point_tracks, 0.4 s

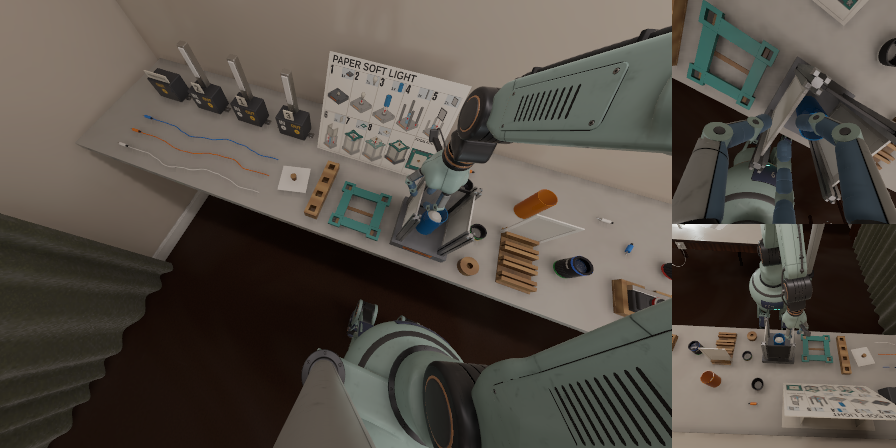R 224 -73 568, -4 35 94, 94 34 -9, 32, tips 0 -24 147, 20 12 147, -20 12 147. Base. Camera 702, 0 -36 -93
0: (447.7, 166.8, 0.455)
1: (413.7, 191.0, 0.570)
2: (433.5, 197.6, 0.566)
3: (0.000, -0.024, 0.147)
4: (0.020, 0.012, 0.147)
5: (-0.020, 0.012, 0.147)
base: (0.000, 0.000, 0.000)

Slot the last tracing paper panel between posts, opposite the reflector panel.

0: (482.0, 162.1, 0.430)
1: (438.9, 190.7, 0.543)
2: (461.3, 194.3, 0.541)
3: (0.000, -0.025, 0.147)
4: (0.022, 0.013, 0.147)
5: (-0.021, 0.012, 0.147)
